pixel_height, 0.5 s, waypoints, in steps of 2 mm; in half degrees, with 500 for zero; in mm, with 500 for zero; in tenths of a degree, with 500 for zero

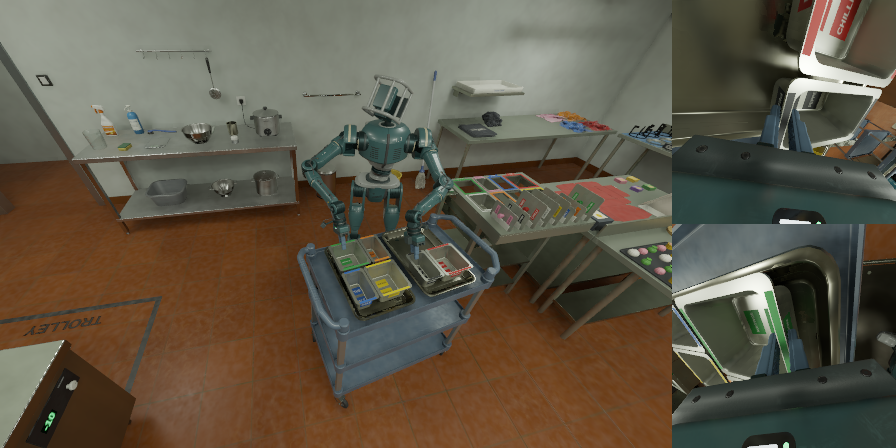R 63 974 976, 16 91 -39, -33 42 85, 13. L 423 972 917, 15 91 -39, 32 -42 -85, 13. Base. Camera 1882, 2 64 76, 100 -3 0

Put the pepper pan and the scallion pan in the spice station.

R344227512500501500487 L419236515500502500487 B500500500
